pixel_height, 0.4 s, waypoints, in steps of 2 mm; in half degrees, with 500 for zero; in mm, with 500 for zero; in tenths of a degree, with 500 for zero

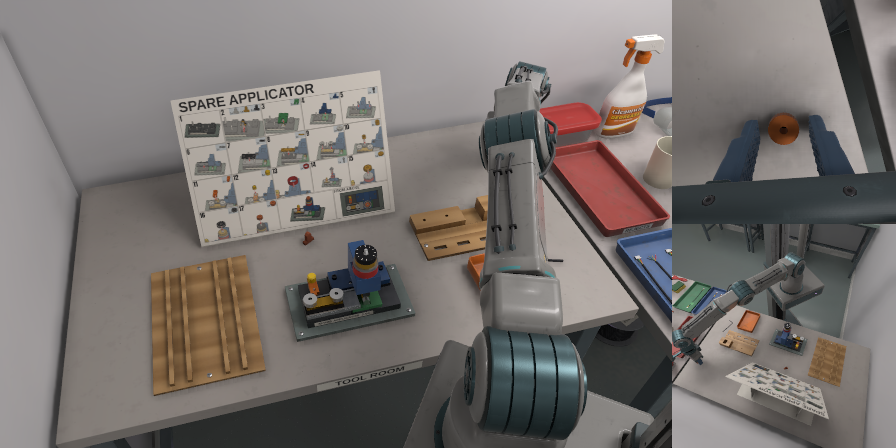R 377 858 1051, 0 98 17, 100 0 -2, 42. Base. Camera 1677, -2 72 69, 100 2 0

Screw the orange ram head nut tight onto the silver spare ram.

R501153410500499500460 B500500500
